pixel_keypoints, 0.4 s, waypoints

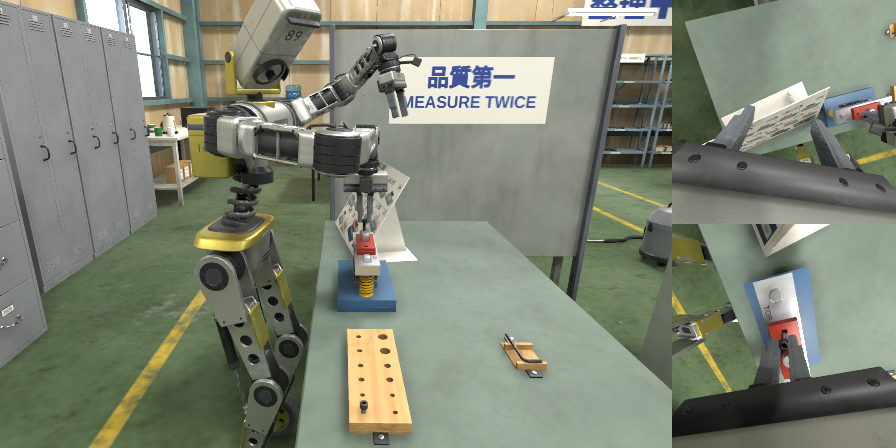R 75 -17 1128, 0 95 30, 100 0 -1, 12. L 199 -344 1328, 26 95 15, -46 26 -85, 74. Base. Camera 509, 0 -95 -30

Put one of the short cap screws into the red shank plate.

R528428501524495501531495501 L553276500 B500500500
